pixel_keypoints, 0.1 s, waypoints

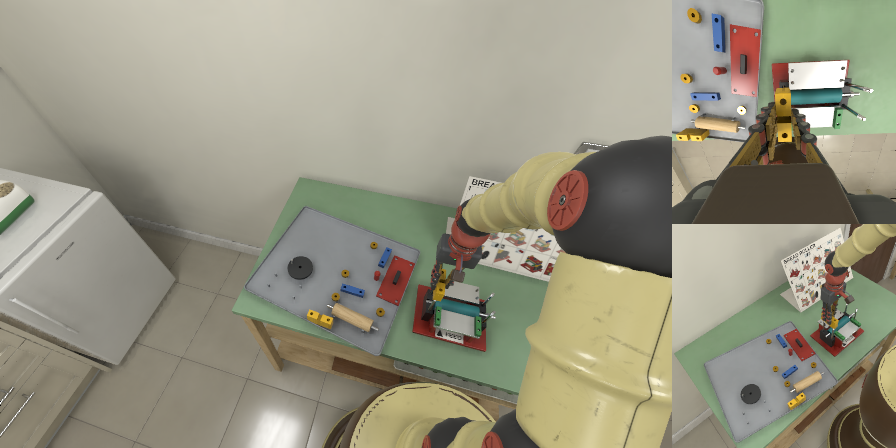R 292 158 854, 0 62 78, 96 21 -17, 21. Base. Camera 974, 0 -62 -79

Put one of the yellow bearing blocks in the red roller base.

R615553512599586509606588514 B500500500
